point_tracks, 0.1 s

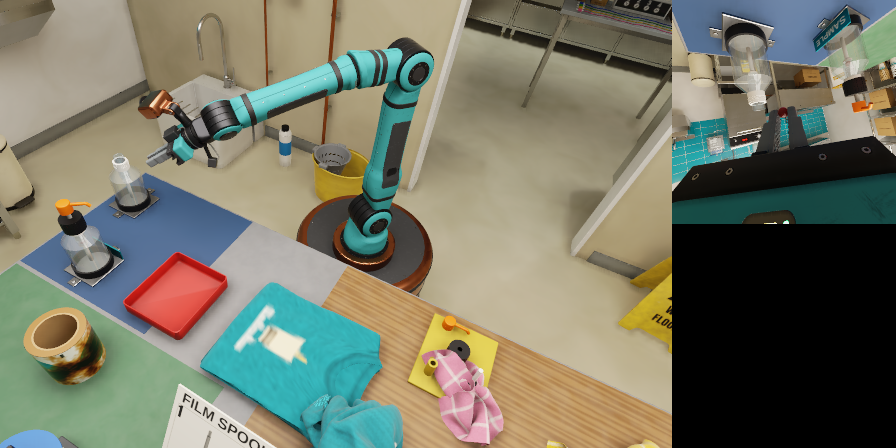R -487 -171 1092, -88 41 23, 16 71 -68, 12. Base. Camera 917, 9 -69 -71
0: (187.9, 138.0, 1.065)
1: (152.6, 155.1, 1.103)
2: (150.8, 162.4, 1.081)
base: (0.000, 0.000, 0.000)

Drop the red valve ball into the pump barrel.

0: (164.6, 129.3, 1.075)
1: (129.9, 146.8, 1.110)
2: (128.3, 151.2, 1.096)
